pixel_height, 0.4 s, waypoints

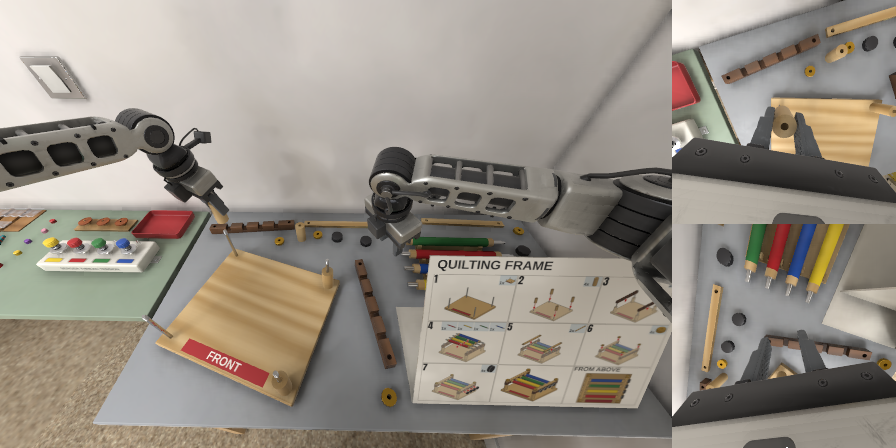R 122 400 341, 17 97 17, 50 6 -86, 38. L -280 365 423, 13 97 22, 86 0 -51, 27. Base. Head 0 45. Camera 562, 0 71 71, 100 0 0

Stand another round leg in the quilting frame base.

R389242162500499500500 L214208197500502500473 B500500500
